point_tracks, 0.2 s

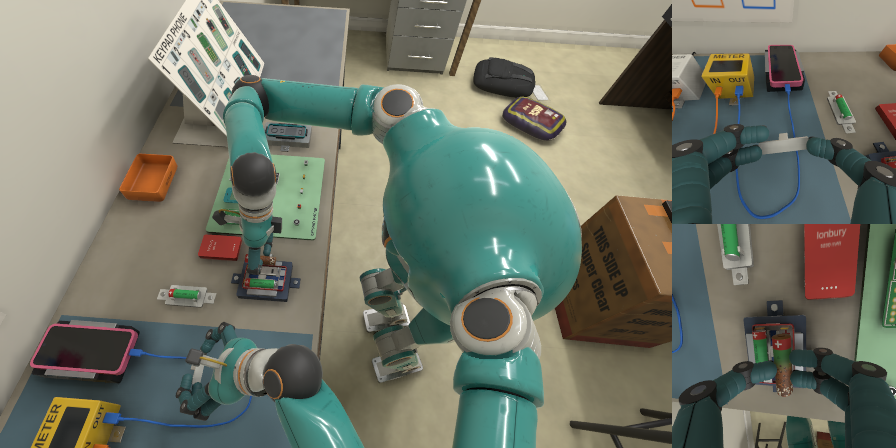R -162 76 735, -11 67 73, 5 -73 68, 12, tips 0 -16 130, 12 13 131, -12 13 131. L -231 236 569, -76 21 61, 21 -82 53, 39, tips 0 31 131, 12 -22 130, -12 -29 131. Base. Camera 725, 3 -55 -84
0: (256.3, 220.7, 0.648)
1: (257.7, 264.7, 0.725)
2: (260.8, 252.7, 0.746)
3: (0.000, -0.016, 0.130)
4: (0.012, 0.013, 0.131)
5: (-0.012, 0.013, 0.131)
10: (238.0, 369.1, 0.495)
11: (202.6, 347.2, 0.584)
12: (187.4, 384.5, 0.553)
13: (0.000, 0.031, 0.131)
14: (0.012, -0.022, 0.130)
15: (-0.012, -0.029, 0.131)
base: (0.000, 0.000, 0.000)

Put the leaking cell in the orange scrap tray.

0: (254.6, 208.5, 0.636)
1: (249.4, 251.2, 0.715)
2: (251.3, 243.8, 0.729)
3: (0.000, -0.009, 0.126)
4: (0.012, 0.008, 0.128)
5: (-0.012, 0.007, 0.128)
10: (238.0, 369.1, 0.495)
11: (200.8, 351.8, 0.580)
12: (189.6, 379.3, 0.557)
13: (0.000, 0.026, 0.130)
15: (-0.012, -0.022, 0.129)
